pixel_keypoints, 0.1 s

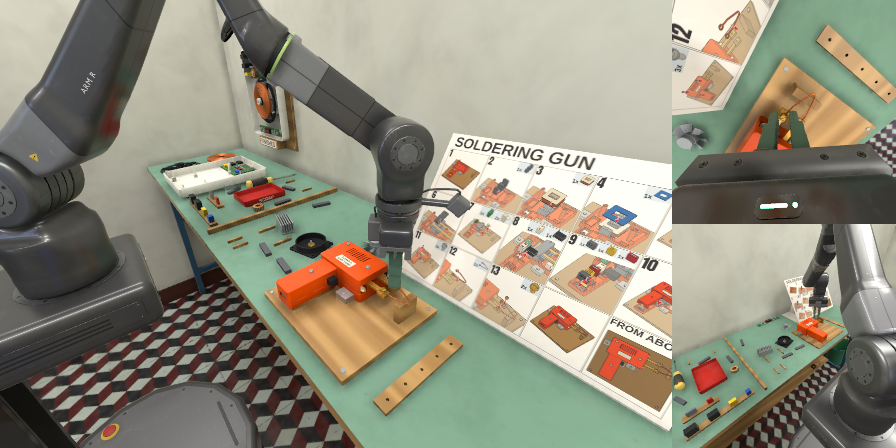R 102 91 530, 5 89 46, -23 46 -86, 14. Base. Camera 402, -5 -88 -47

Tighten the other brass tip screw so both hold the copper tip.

R560472486558559488557576487 B500500500
